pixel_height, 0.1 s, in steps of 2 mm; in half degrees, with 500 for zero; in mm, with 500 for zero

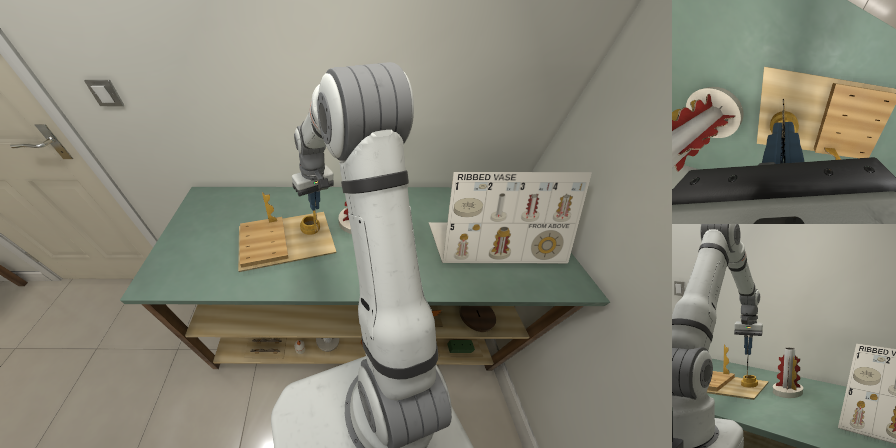R -67 546 616, -1 100 1, -88 -1 -47, 2. Camera 1525, 0 71 70, 100 0 0

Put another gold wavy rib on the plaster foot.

R330203490499548499498
